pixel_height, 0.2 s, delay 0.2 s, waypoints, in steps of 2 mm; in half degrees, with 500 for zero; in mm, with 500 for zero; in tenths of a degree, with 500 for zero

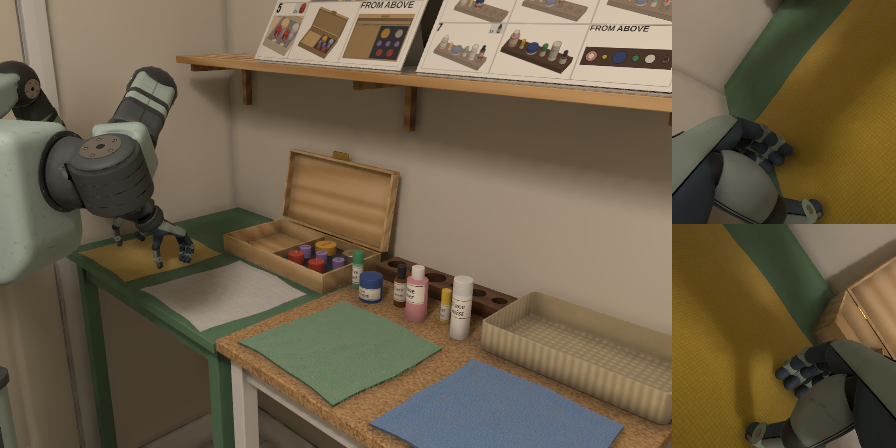R -380 536 1331, 0 100 0, 69 0 73, 46, tips 13 10 104, 18 69 105, 3 68 105, -10 69 102. L -520 536 1473, 1 100 1, -71 1 -71, 46, tips 13 -9 104, 17 -69 105, 3 -68 105, -10 -69 102. Base. Camera 1339, 0 32 95, 100 -1 0

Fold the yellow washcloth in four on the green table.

R170261399499498500491t500505500i500495500m500495500r500495500 L130239400500500500490t500495500i500505500m500505500r500505500 B500500501
